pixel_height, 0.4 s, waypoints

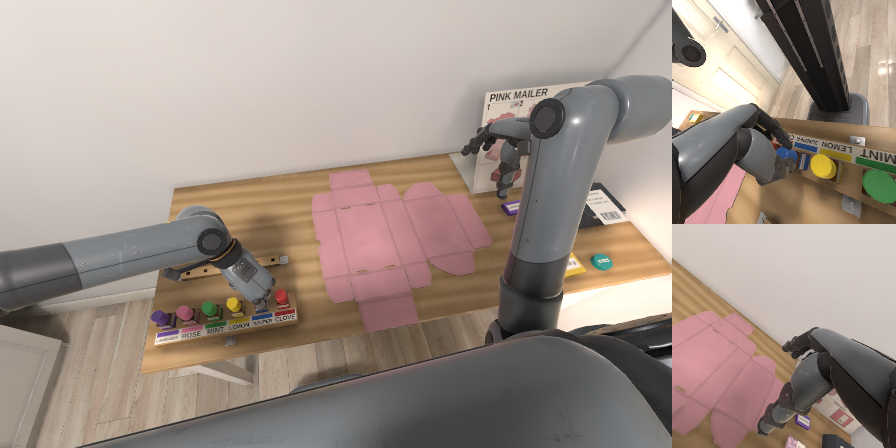R 290 391 388, 0 100 0, -21 0 98, 96, tips 17 -13 122, 29 106 123, 6 107 125, -18 107 121. L -180 623 214, -7 100 5, -83 -8 55, 4, tips 17 -31 123, 25 -59 124, 6 -45 63, -14 -43 56. Base. Camera 711, 0 83 56, 100 0 0

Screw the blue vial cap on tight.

R486168320500500500500 L256297088500500500496t503475490i498521490m500500500r500500500 B500500500
